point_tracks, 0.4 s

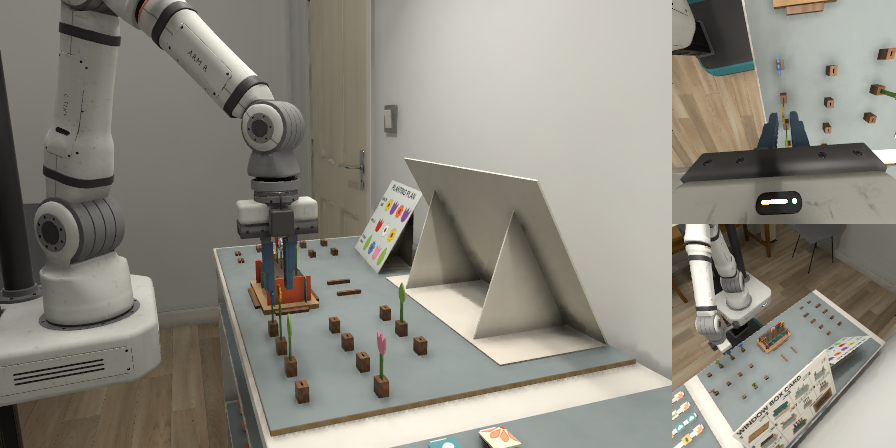R -84 84 735, 1 98 21, 96 -7 28, 16. Camera 359, -1 -98 -21
0: (275.4, 199.8, 0.710)
1: (266.2, 281.1, 0.729)
2: (290.4, 278.6, 0.740)

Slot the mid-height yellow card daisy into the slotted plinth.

0: (274.9, 205.1, 0.711)
1: (265.9, 286.2, 0.731)
2: (290.0, 283.5, 0.741)
